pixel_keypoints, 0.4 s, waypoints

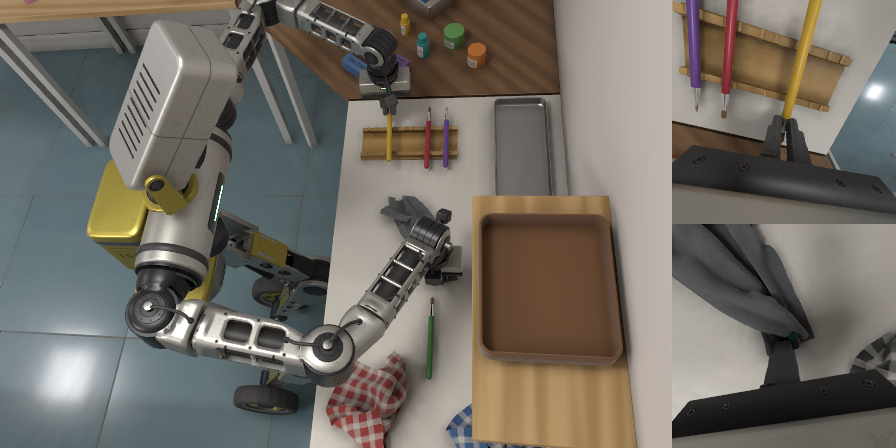R 214 115 1278, 21 44 87, 97 1 -24, 0. L 128 -275 1443, 18 45 87, -98 3 19, 9. Base. Camera 1222, -17 -45 -88

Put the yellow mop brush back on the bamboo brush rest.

R596547503593581503606582502 L547281504548330503557329504 B500500500
